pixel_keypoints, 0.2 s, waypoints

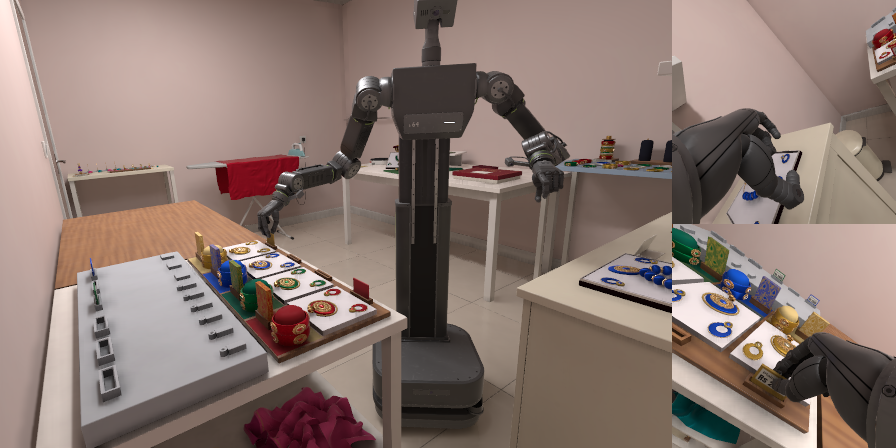R -225 34 1267, 4 100 5, -83 6 -56, 0, tips 13 33 104, 20 44 106, 6 44 106, -9 36 47, -18 35 43. L 533 -59 969, -5 99 -10, 27 11 96, 32, tips 13 -9 91, 13 -70 92, 6 -37 62, -8 -34 55, -18 -33 49. Base. Camera 378, -5 -96 -27

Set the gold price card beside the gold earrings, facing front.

R431463501436515500430516500t502512495i498494498m498494497r500500500l500500500 L703397500701467496705462504t500500501i500500500m500500500r500499500l500500500 B500500500
